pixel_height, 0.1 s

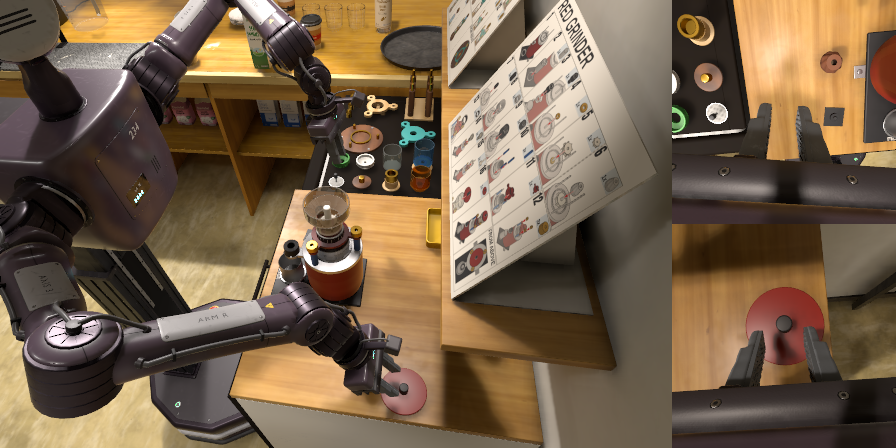R 49 796 286, 52 85 -9, -16 -1 -99, 35. L -42 656 783, 20 98 -7, -33 0 -94, 22. Base. Camera 856, -6 76 65, 100 7 0

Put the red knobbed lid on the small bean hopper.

R391379060500500500500 L338154196500500500500 B500500500
